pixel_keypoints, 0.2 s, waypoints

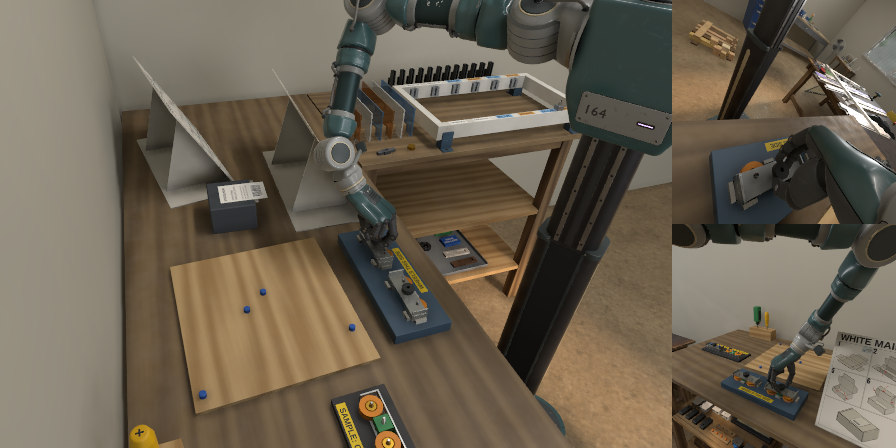R 90 32 1110, -3 80 60, 89 29 -34, 19, tips 14 30 123, 24 65 125, 6 64 125, -10 42 56, -22 41 51. Base. Camera 754, 4 -80 -60

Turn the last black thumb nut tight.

R543453500529513501548522499t500498500i500501500m500502500r500500500l500500500 B500500500
